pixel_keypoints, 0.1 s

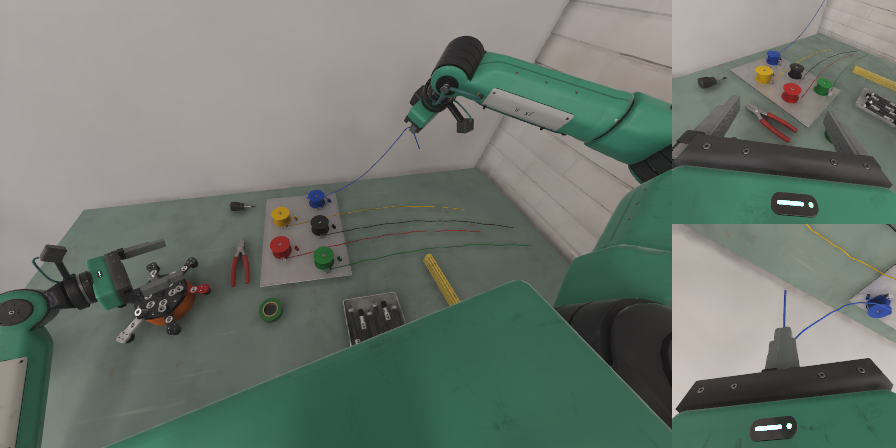R 217 -264 619, -2 10 99, -71 70 -8, 0. L -389 82 519, 69 -32 65, 70 55 -47, 110. Base. Head -20 50. Camera 641, 0 -64 -77

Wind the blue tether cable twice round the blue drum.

R604325599589357580584363582 L260590501 B500500500 E501500
